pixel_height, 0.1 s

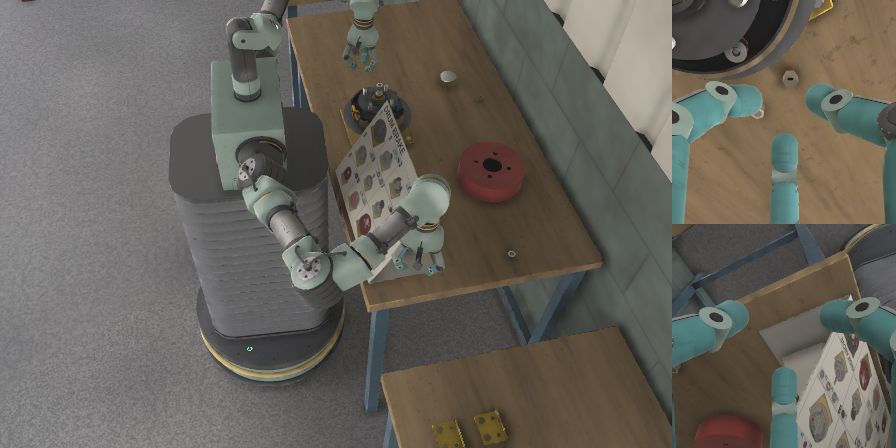R 187 1250 843, 0 100 0, -73 0 68, 50, tips 0 -33 147, 29 16 147, -29 17 147. L 79 1334 1650, -1 100 1, -97 0 -24, 31, tips 0 24 147, 20 -12 146, -21 -12 146. Base. Camera 1518, 0 80 61, 100 0 0

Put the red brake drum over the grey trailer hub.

R416259270500500500501t500500500i500500500m501500500 L360063183500500500501i500500500m500500500 B517476540
